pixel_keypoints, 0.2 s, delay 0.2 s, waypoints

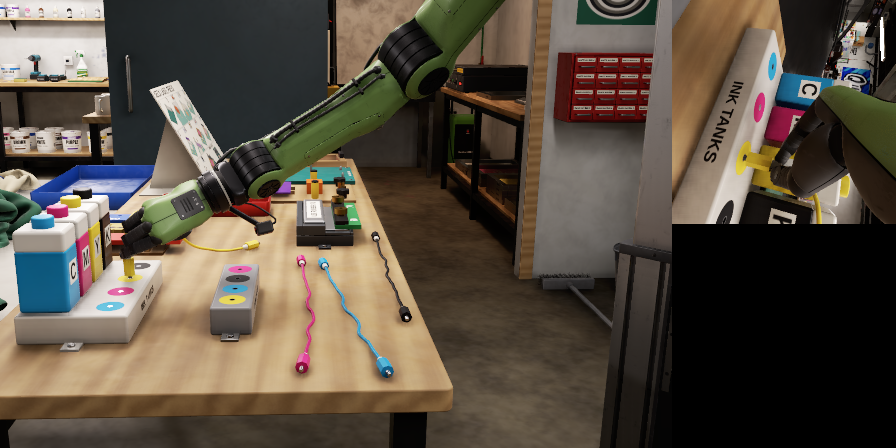R -303 40 1089, -78 44 44, -39 20 -90, 0, tips 15 38 123, 17 55 124, 6 44 65, -10 41 57. Base. Camera 388, 1 -97 -24

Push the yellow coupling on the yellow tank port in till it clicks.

R356492509302544505294548505t502508498i501492497m500501498r500500500 B500500500
